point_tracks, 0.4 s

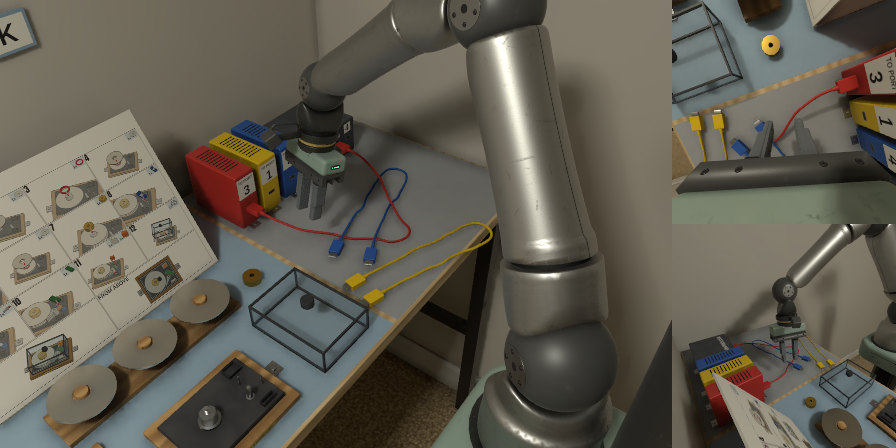R -48 -30 1041, -13 84 53, -60 -49 63, 30. Base. Camera 725, -5 -77 -64
0: (315.3, 144.7, 0.978)
1: (316.1, 213.0, 1.026)
2: (300.1, 199.8, 1.057)
base: (0.000, 0.000, 0.000)

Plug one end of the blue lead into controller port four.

0: (332.7, 152.3, 0.975)
1: (342.9, 219.3, 1.025)
2: (317.3, 212.7, 1.042)
